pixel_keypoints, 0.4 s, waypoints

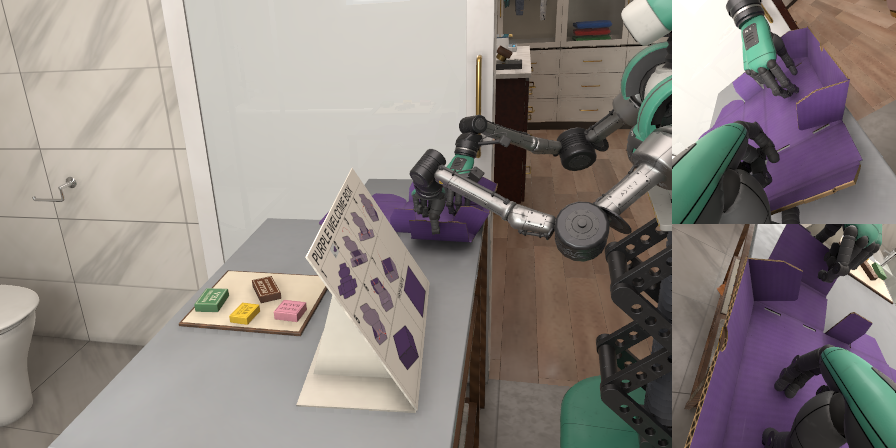R 340 -45 1705, 13 88 45, -62 43 -66, 40, tips 15 19 124, 23 73 126, 7 74 126, -10 40 66, -21 39 60. L 239 9 1501, 9 89 44, -15 45 -88, 29, tips 16 -16 107, 16 -78 107, 6 -44 74, -10 -40 66, -22 -39 60. Base. Camera 645, -8 -92 -38

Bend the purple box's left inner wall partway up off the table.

R621424504630475507619493505t501501499i502520500m499501500r500500499l500500500 L600392521602468522602457518t500500499i500501500m500500499r500500499l500500499 B500500499
